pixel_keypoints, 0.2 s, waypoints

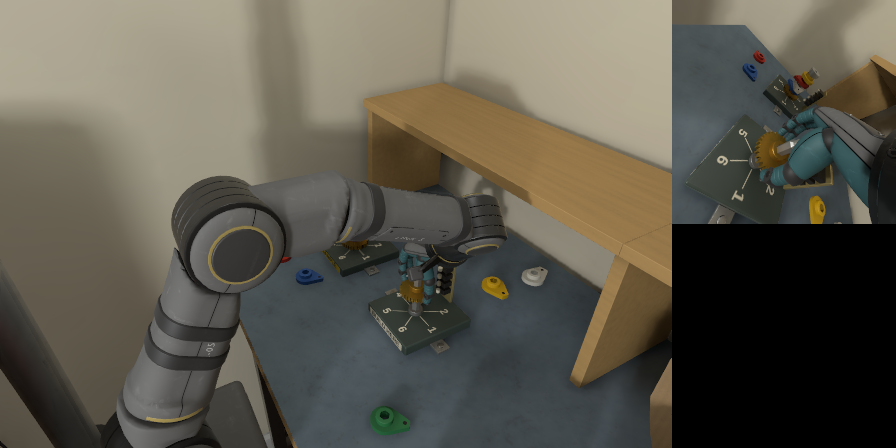R 133 102 754, 3 82 57, -34 -53 78, 49, tips 12 6 104, 20 67 105, 5 68 105. Base. Camera 584, -4 -83 -55

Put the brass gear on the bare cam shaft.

R582522521585622528570591512t502519498i499490499m500494499 B500500500
